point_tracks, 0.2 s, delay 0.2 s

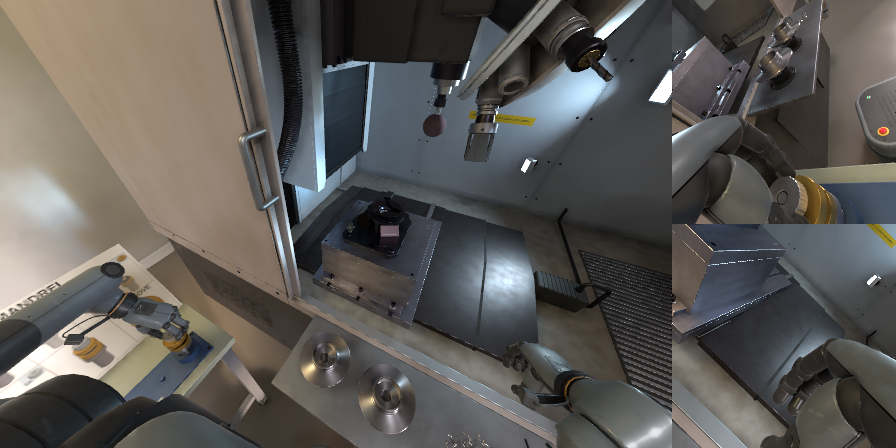R 383 324 478, 1 76 65, 34 -61 71, 30, tips 17 23 124, 26 70 125, 6 70 124, -15 71 121. L -476 318 646, 0 76 65, -100 5 -5, 33, tips 18 -20 124, 26 -69 125, 6 -70 126, -14 -42 57. Base. Head 20 40. Camera 795, 0 -77 -64
0: (548.5, 353.2, 0.401)
1: (517.0, 388.2, 0.461)
2: (511.7, 362.5, 0.496)
3: (0.017, 0.023, 0.124)
4: (0.026, 0.070, 0.125)
5: (0.006, 0.070, 0.124)
6: (-0.015, 0.071, 0.121)
10: (147.1, 312.3, 0.568)
11: (160.2, 334.0, 0.644)
12: (179.2, 332.7, 0.647)
13: (0.018, -0.020, 0.124)
14: (0.026, -0.069, 0.125)
15: (0.006, -0.070, 0.126)
16: (-0.014, -0.042, 0.057)
base: (0.000, 0.000, 0.000)
head: (0.351, 0.699)

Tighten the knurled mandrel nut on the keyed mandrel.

0: (549.0, 353.5, 0.400)
1: (517.4, 388.5, 0.460)
2: (512.1, 362.7, 0.496)
3: (0.017, 0.024, 0.124)
4: (0.026, 0.071, 0.125)
5: (0.006, 0.070, 0.125)
10: (147.1, 311.3, 0.568)
11: (157.5, 338.1, 0.634)
12: (181.4, 327.3, 0.657)
13: (0.017, -0.015, 0.124)
14: (0.026, -0.075, 0.125)
15: (0.006, -0.076, 0.126)
16: (-0.014, -0.042, 0.058)
head: (0.349, 0.698)
